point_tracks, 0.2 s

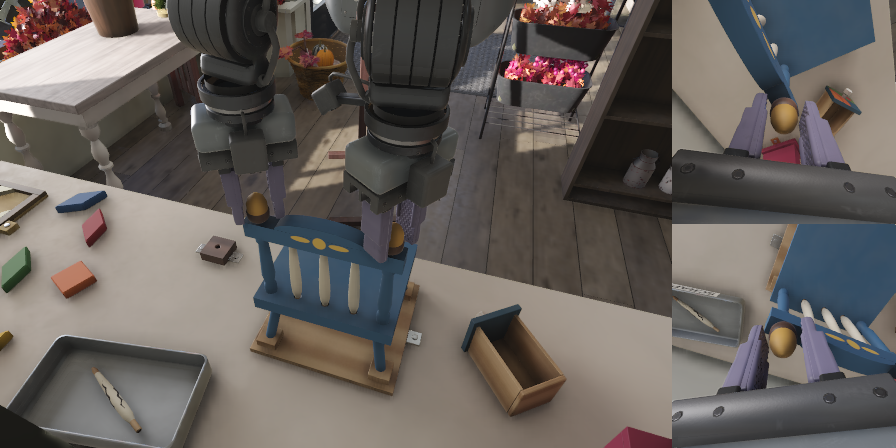R -90 -20 491, 1 74 68, 97 -17 18, 35. L 59 14 453, 1 73 68, 80 -41 44, 34. Base. Camera 587, -1 -73 -68
0: (240.7, 109.9, 0.409)
1: (232.9, 209.4, 0.486)
2: (280.5, 201.6, 0.496)
10: (402.3, 138.1, 0.371)
11: (409.4, 225.9, 0.464)
12: (371.4, 247.6, 0.441)
base: (0.000, 0.000, 0.000)

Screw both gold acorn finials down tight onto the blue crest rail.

0: (240.6, 109.9, 0.409)
1: (236.6, 216.1, 0.477)
2: (276.3, 195.4, 0.504)
10: (402.5, 138.1, 0.371)
11: (399.4, 220.9, 0.470)
12: (381.7, 253.4, 0.435)
